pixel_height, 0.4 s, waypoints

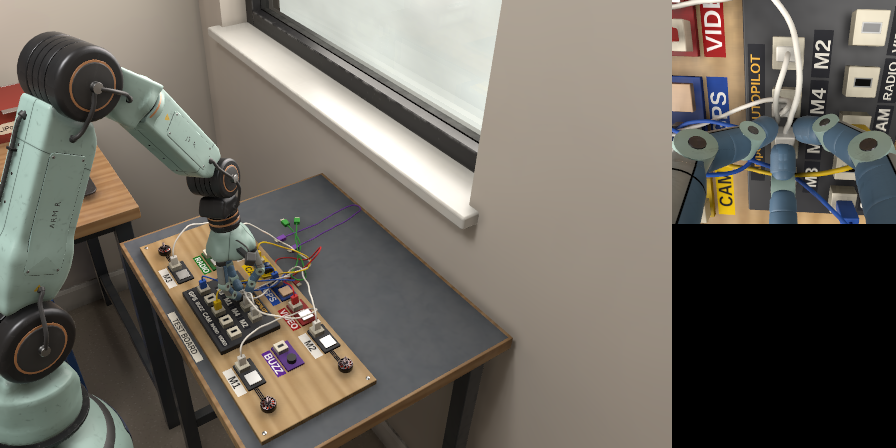R -188 875 923, 12 98 -13, -99 11 -9, 11, tips 0 -13 147, 12 9 148, -11 6 146. Base. Camera 934, 0 61 79, 100 0 0

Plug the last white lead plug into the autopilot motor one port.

R239286057500500500489t500506497i491494495m506497497 B500500500
